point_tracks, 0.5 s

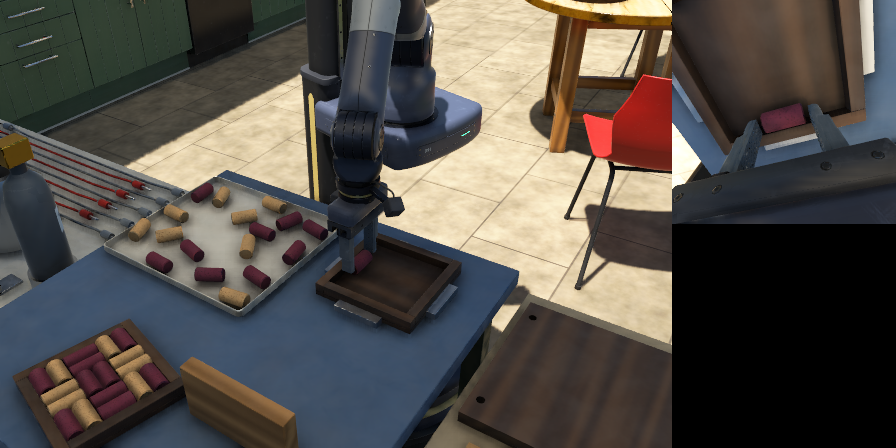R 39 52 1093, 3 83 56, -57 48 -67, 57. Base. Camera 692, -3 -83 -56
0: (357.3, 193.2, 1.026)
1: (370.4, 242.4, 1.119)
2: (345.5, 265.4, 1.068)
base: (0.000, 0.000, 0.000)

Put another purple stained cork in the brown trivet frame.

0: (356.4, 186.1, 1.021)
1: (369.7, 235.9, 1.114)
2: (344.5, 259.1, 1.062)
